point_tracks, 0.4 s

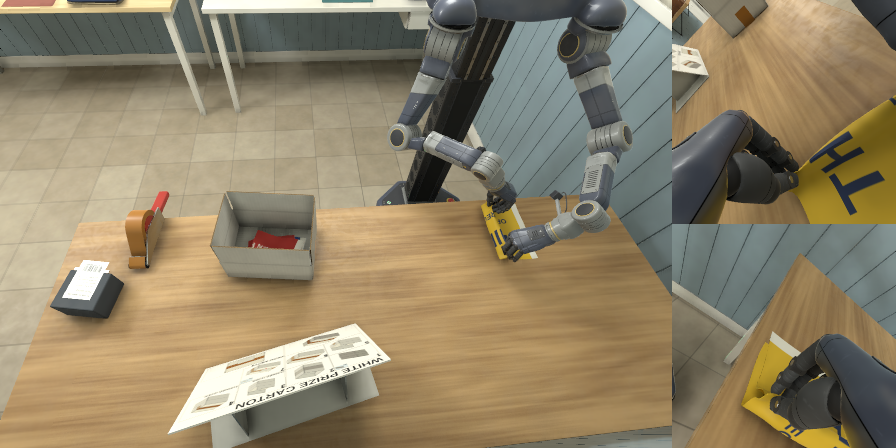R 547 -72 1131, -3 54 84, 100 -3 5, 0, tips 15 40 125, 21 54 126, 4 52 126, -13 47 122, -28 50 109. L 555 81 1036, -4 53 84, 100 -2 6, 0, tips 15 -39 125, 22 -52 126, 4 -51 126, -13 -47 121, -28 -49 109. Base. Camera 1745, 3 -54 -84
0: (507.7, 180.0, 1.030)
1: (488.6, 202.5, 1.130)
2: (494.2, 202.3, 1.131)
3: (0.015, 0.040, 0.125)
4: (0.021, 0.054, 0.126)
5: (0.004, 0.052, 0.126)
6: (-0.013, 0.047, 0.122)
7: (-0.028, 0.050, 0.109)
10: (528.8, 228.9, 0.934)
11: (511.5, 248.3, 1.036)
12: (505.5, 248.4, 1.035)
13: (0.015, -0.039, 0.125)
14: (0.022, -0.052, 0.126)
15: (0.004, -0.051, 0.126)
16: (-0.013, -0.047, 0.121)
17: (-0.028, -0.049, 0.109)
base: (0.000, 0.000, 0.000)

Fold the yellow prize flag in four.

0: (492.0, 185.8, 1.050)
1: (474.4, 207.3, 1.151)
2: (479.9, 207.1, 1.152)
3: (0.016, 0.056, 0.119)
4: (0.020, 0.046, 0.122)
5: (0.005, 0.045, 0.123)
6: (-0.013, 0.048, 0.122)
7: (-0.028, 0.049, 0.109)
10: (511.3, 233.8, 0.954)
11: (495.9, 252.4, 1.056)
12: (490.0, 252.5, 1.055)
13: (0.016, -0.057, 0.119)
14: (0.020, -0.040, 0.122)
15: (0.004, -0.047, 0.124)
16: (-0.012, -0.048, 0.122)
17: (-0.027, -0.050, 0.109)
